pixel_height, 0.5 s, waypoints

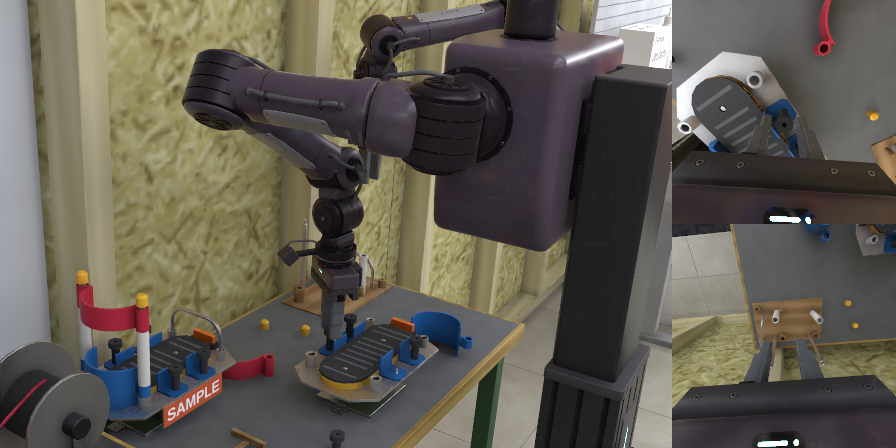R 94 482 1627, 0 100 0, -54 0 -84, 31. L 27 653 1280, 0 100 0, -33 0 94, 31. Base. Camera 760, 2 34 94, 100 -5 0

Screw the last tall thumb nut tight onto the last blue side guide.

R368174279500500500500 L331309137500500500500 B500500501
